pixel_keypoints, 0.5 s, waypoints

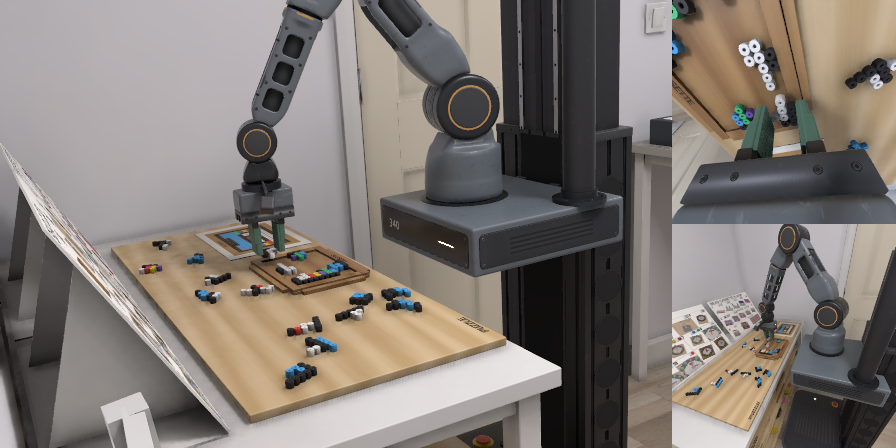R -121 37 1366, 8 97 24, -93 16 -32, 29. Base. Camera 1208, -8 -96 -25

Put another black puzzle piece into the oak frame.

R426437509445530510423537509
